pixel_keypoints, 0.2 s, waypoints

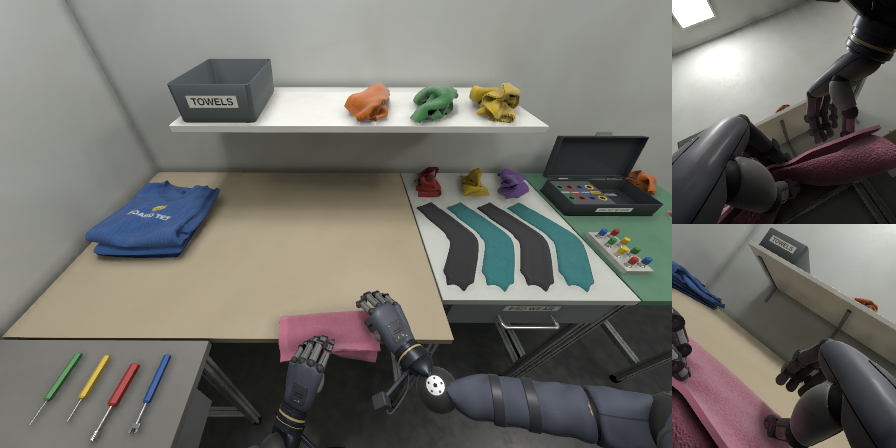R 72 224 646, -33 8 94, -33 -94 -3, 35, tips 15 22 125, 21 71 125, 4 72 125, -13 72 122, -28 74 109. L -18 290 617, 38 -41 83, -11 87 48, 5, tips 14 -34 125, 20 -53 126, 3 -53 127, -13 -49 123, -27 -48 109. Base. Head 0 43. Camera 644, 0 -73 -68

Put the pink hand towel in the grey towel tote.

R555648481533644485525610484t499498500i500501500m500500500r500499500l500499500 L468749494491682493492675499t505461481i499522490m501513493r501506497l500500500 B500500500 E501500
